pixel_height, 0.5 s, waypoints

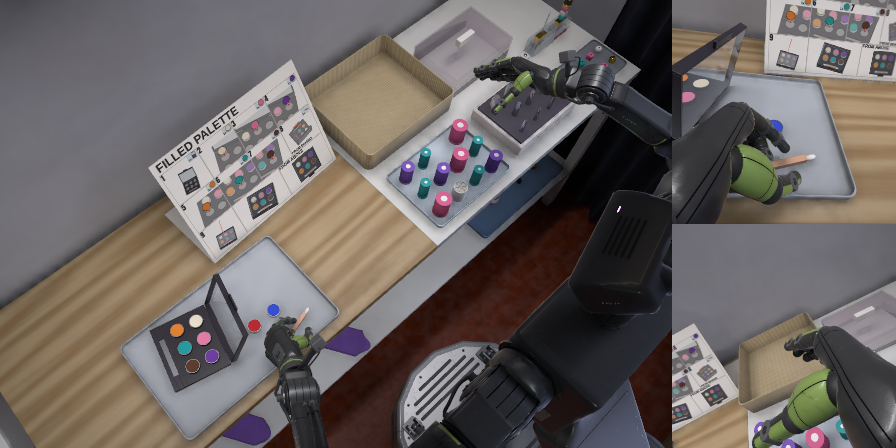R 350 1084 899, -83 52 -20, -19 7 98, 96, tips 15 -12 123, 21 106 124, 4 106 125, -13 107 122, -28 104 102. L -65 1327 432, 36 72 59, 85 0 -53, 13, tips 15 -27 124, 15 -66 125, 6 -43 75, -10 -40 66, -22 -39 59. Base. Camera 1378, 1 89 46, 100 -1 0

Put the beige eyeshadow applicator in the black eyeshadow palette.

R487089295 L290325026500501500499t500500500i500500500m500500500r500500500l500500500 B500500500
